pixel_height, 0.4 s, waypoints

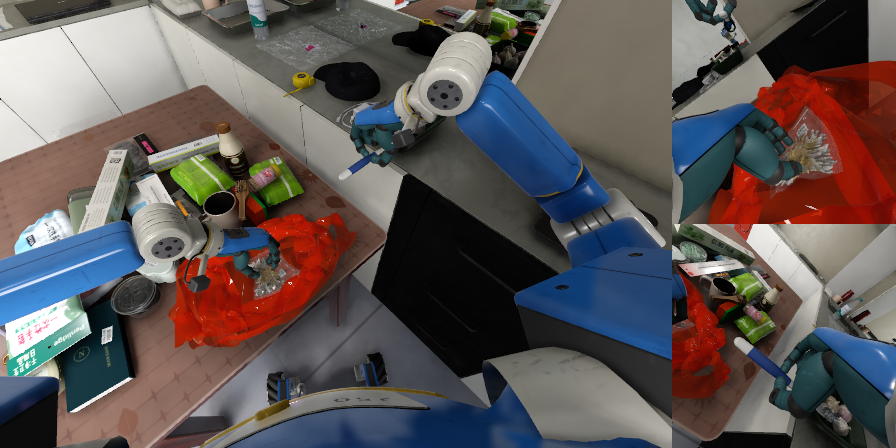R 66 367 412, 0 100 0, -67 0 74, 2, tips 17 32 107, 19 54 108, 6 45 62. L -155 539 262, 12 98 -13, -74 0 -67, 27, tips 16 -24 124, 21 -66 126, 4 -64 125. Base. Head -10 55. Camera 574, 0 82 57, 100 0 0

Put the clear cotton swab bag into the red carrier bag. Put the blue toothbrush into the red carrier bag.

R368158207500500500498t500503498i502491494m500500500 L264266035500500500527t500509500i500487499m500477498 B500500500
